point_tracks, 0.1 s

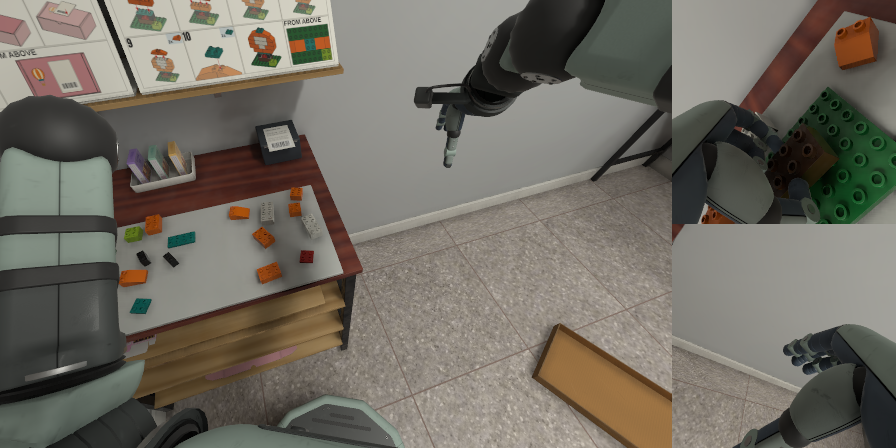R 184 -138 477, 0 61 79, 14 -78 60, 81, tips 13 -10 103, 18 89 104, 3 90 105, -11 90 102. L -562 110 630, 0 61 80, 95 -24 18, 17, tips 14 -19 91, 14 -58 91, 5 -38 53, -8 -36 47. Base. Camera 1399, 0 -61 -79
0: (471.3, 66.3, 0.382)
1: (447.3, 160.6, 0.447)
2: (441.5, 123.9, 0.508)
3: (0.013, -0.010, 0.103)
4: (0.018, 0.089, 0.104)
5: (0.003, 0.090, 0.105)
6: (-0.011, 0.090, 0.102)
10: (36.3, 242.8, 0.535)
11: (90.6, 270.4, 0.633)
12: (72.1, 274.8, 0.627)
13: (0.014, -0.019, 0.091)
14: (0.014, -0.058, 0.091)
15: (0.005, -0.038, 0.053)
16: (-0.008, -0.036, 0.047)
base: (0.000, 0.000, 0.000)

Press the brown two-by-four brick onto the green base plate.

0: (471.5, 66.3, 0.382)
1: (447.3, 160.6, 0.447)
2: (441.6, 123.8, 0.508)
10: (38.0, 243.5, 0.537)
11: (88.1, 271.5, 0.635)
12: (77.5, 274.1, 0.631)
13: (0.015, -0.032, 0.086)
14: (0.016, -0.045, 0.086)
15: (0.005, -0.037, 0.053)
